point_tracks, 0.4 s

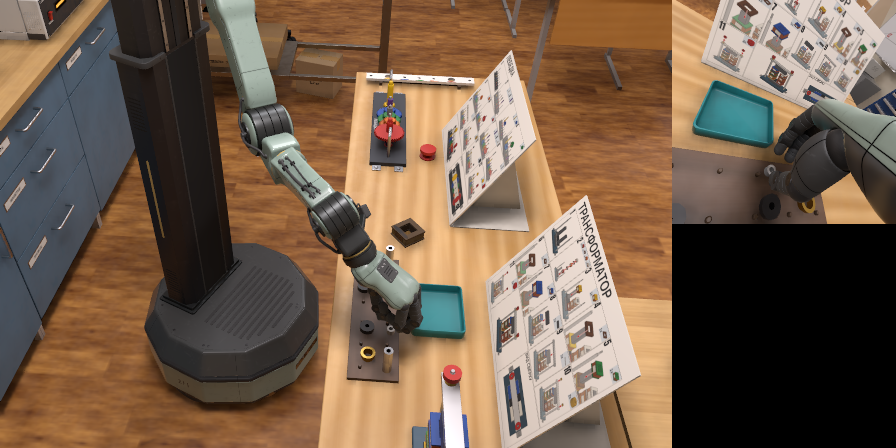R 112 186 1298, -2 75 66, 88 33 -34, 24, tips 19 35 148, 30 77 150, 8 77 150, -13 48 80. Base. Camera 1053, 2 -75 -66
0: (396.2, 274.5, 1.219)
1: (381.3, 312.3, 1.306)
2: (401.3, 320.6, 1.291)
3: (0.019, 0.035, 0.148)
4: (0.030, 0.077, 0.150)
5: (0.008, 0.077, 0.150)
6: (-0.013, 0.048, 0.080)
base: (0.000, 0.000, 0.000)

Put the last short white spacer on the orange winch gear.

0: (395.0, 284.1, 1.236)
1: (382.2, 321.6, 1.321)
2: (398.3, 328.4, 1.309)
3: (0.019, 0.039, 0.148)
4: (0.030, 0.073, 0.150)
5: (0.008, 0.072, 0.150)
6: (-0.013, 0.048, 0.079)
base: (0.000, 0.000, -0.001)
